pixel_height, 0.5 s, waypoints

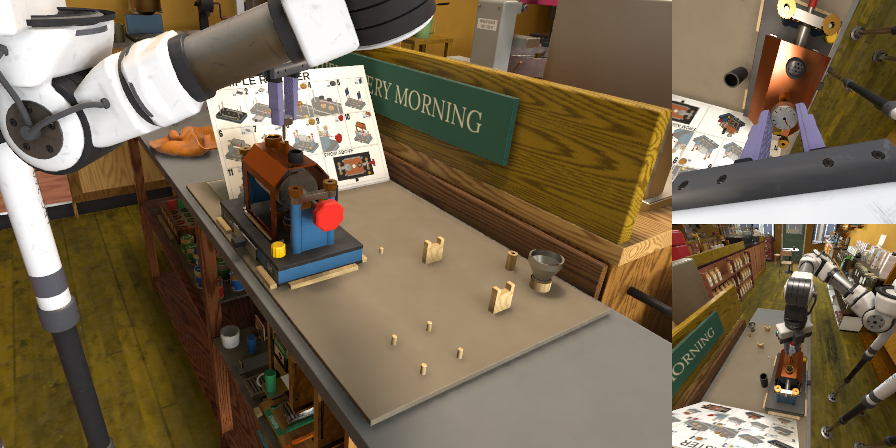R -85 234 865, 0 100 0, -49 0 -87, 30. Base. Camera 494, 1 46 89, 100 -2 0

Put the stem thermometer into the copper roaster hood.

R283122247500501500471 B500500500
